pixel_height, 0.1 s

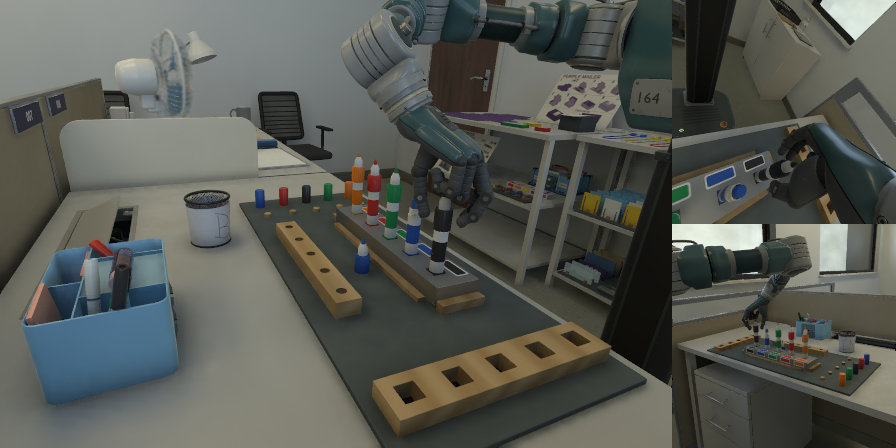R 149 174 501, -1 100 0, 89 1 -46, 37, tips 14 22 125, 23 74 125, 5 74 125, -10 40 66, -21 39 59. Base. Camera 304, 1 36 93, 100 -3 0

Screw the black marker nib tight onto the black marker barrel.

R443210130501442499498t501500500i500499500m501498501r500500499l500500500 B500500500
